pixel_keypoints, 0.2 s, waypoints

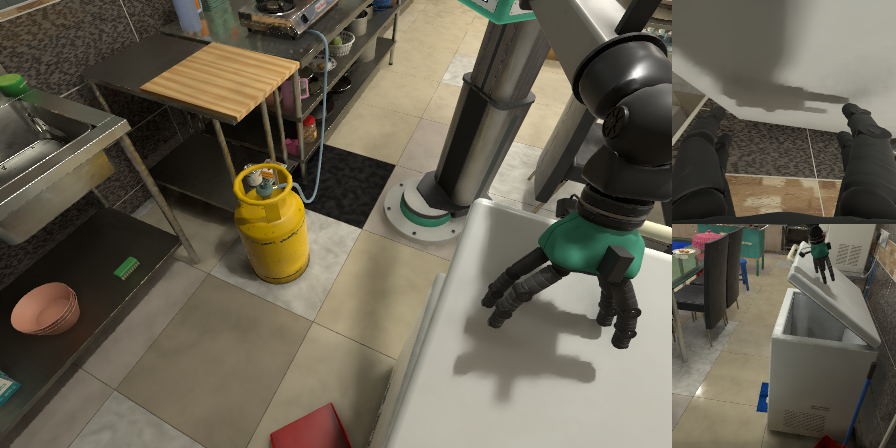R 280 122 431, -6 87 50, 98 14 -11, 126, tips 18 -74 147, 18 74 147, -18 74 147, -18 -74 147. Camera 1482, 0 -63 -78

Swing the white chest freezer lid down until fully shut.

R759525499659627500778654500t500500500r500500500
